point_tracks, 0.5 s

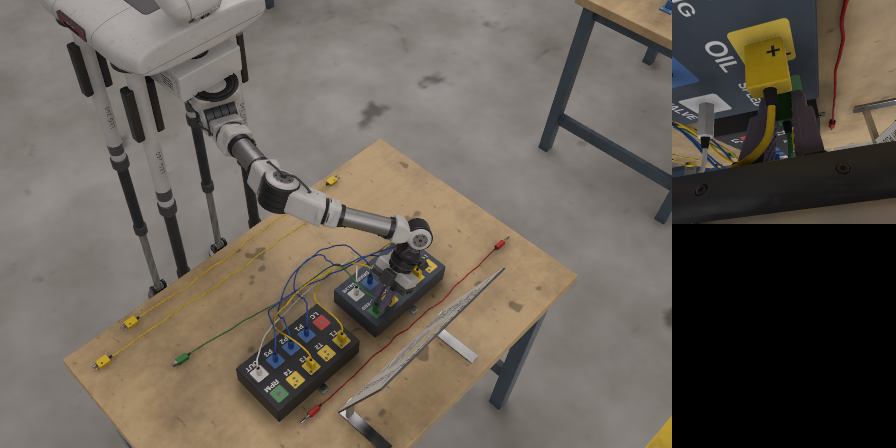R 112 210 1858, -42 82 38, 69 56 -45, 15. Base. Camera 1649, 1 -64 -77
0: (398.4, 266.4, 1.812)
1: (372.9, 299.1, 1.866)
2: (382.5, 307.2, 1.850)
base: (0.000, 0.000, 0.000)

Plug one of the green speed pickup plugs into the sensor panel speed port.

0: (398.2, 266.4, 1.811)
1: (370.6, 297.3, 1.868)
2: (384.4, 309.0, 1.846)
